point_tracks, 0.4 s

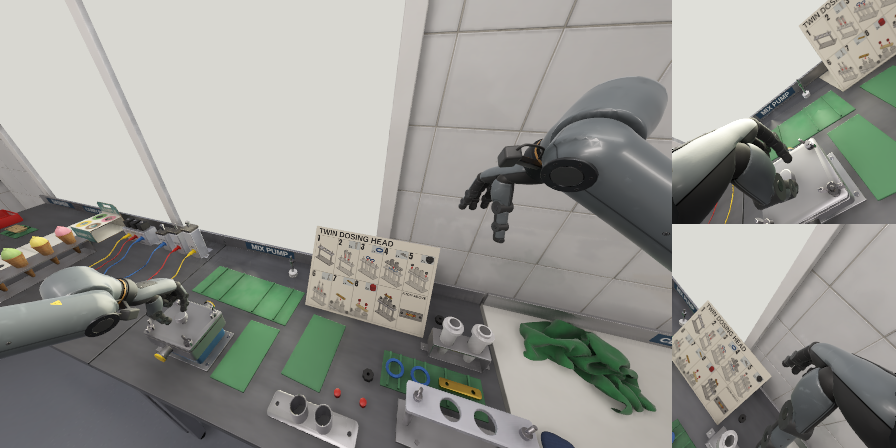R 293 -12 448, 0 84 55, 4 -55 83, 96, tips 17 -13 122, 29 106 123, 6 107 125, -18 107 121. L -425 232 588, -1 85 53, -24 52 -82, 12, tips 16 -27 124, 25 -66 125, 6 -44 75, -13 -41 66. Base. Camera 719, 0 -84 -55
0: (506.6, 157.3, 0.383)
1: (497.9, 234.2, 0.400)
2: (468.1, 203.3, 0.497)
3: (0.017, -0.013, 0.122)
4: (0.029, 0.106, 0.123)
5: (0.006, 0.107, 0.125)
6: (-0.018, 0.107, 0.121)
10: (153.6, 279.0, 0.524)
11: (167.8, 316.8, 0.575)
12: (178.0, 306.6, 0.601)
13: (0.016, -0.027, 0.124)
14: (0.025, -0.066, 0.125)
15: (0.006, -0.044, 0.075)
16: (-0.013, -0.041, 0.066)
base: (0.000, 0.000, 0.000)

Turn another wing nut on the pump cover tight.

10: (151.2, 272.5, 0.545)
11: (168.6, 309.2, 0.597)
12: (172.6, 299.7, 0.622)
13: (0.016, -0.026, 0.124)
14: (0.025, -0.067, 0.125)
